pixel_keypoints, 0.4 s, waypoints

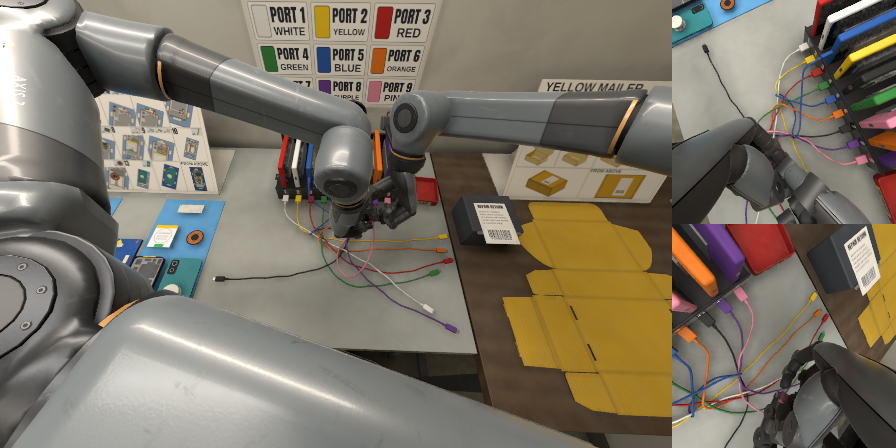R 75 -11 539, -68 63 39, 73 49 49, 9, tips 17 28 108, 25 63 109, 6 44 70, -13 41 62. L 71 -10 530, 70 17 69, 68 -44 -58, 2, tips 16 -35 123, 24 -54 125, 6 -53 124, -14 -42 57. Base. Head 18 58. Camera 576, 0 -54 -84

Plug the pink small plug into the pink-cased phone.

R580431497531485501539493495t501501500i500499500m500500501r500500501 L492472500535489503529494496t503482494i499511496m500508496r500501500 E500500
